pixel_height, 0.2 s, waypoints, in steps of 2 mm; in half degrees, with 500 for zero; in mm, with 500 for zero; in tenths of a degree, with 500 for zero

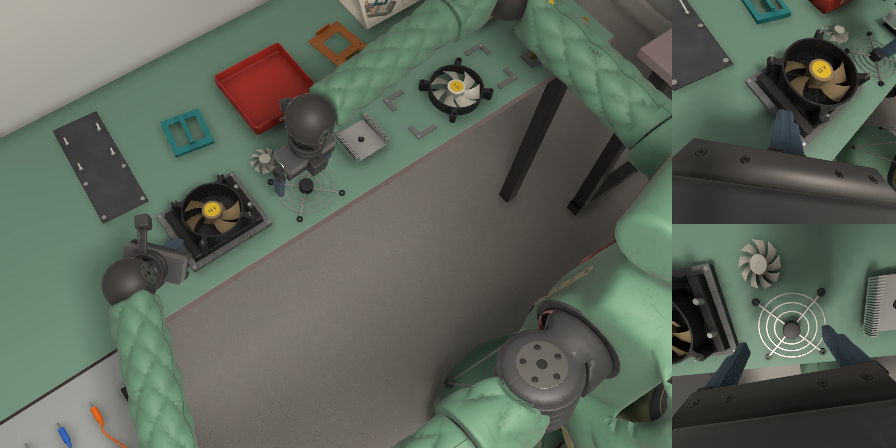R -40 1264 765, -9 99 6, 76 2 65, 101. L -275 1284 619, 18 71 69, 97 0 -25, 0. Base. Camera 2127, 2 89 46, 100 -2 0

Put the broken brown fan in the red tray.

R291172443507487511509 L175244422 B500500500
